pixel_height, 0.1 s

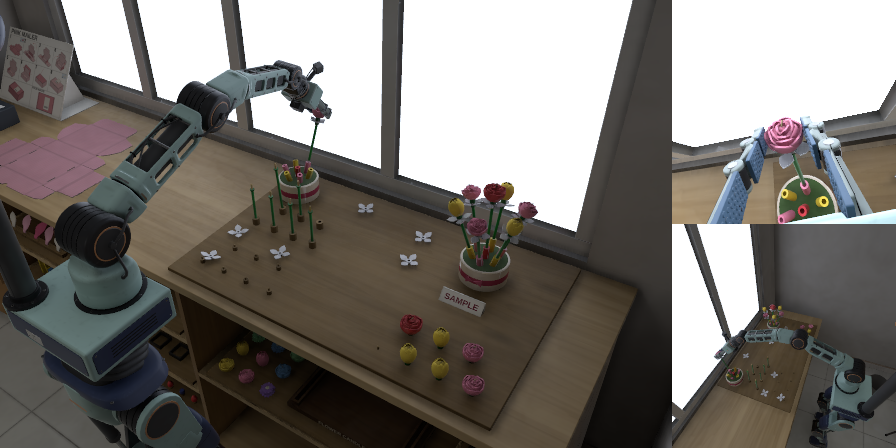R -80 878 1762, 26 70 66, 87 13 -47, 46. Base. Camera 1152, -2 60 80, 100 3 0

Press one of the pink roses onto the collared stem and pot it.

R317111270500500500494 B500500500
